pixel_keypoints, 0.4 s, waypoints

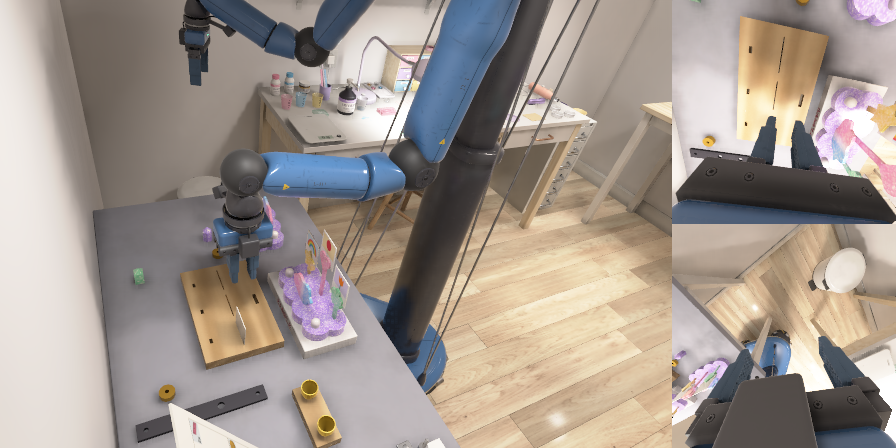R -380 -419 1257, -14 78 61, -5 -62 79, 94. L -177 91 856, -14 78 62, 90 -17 41, 24. Base. Camera 742, 14 -78 -61

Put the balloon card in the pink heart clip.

R362208500 L405562479415627480393636479 B500500500
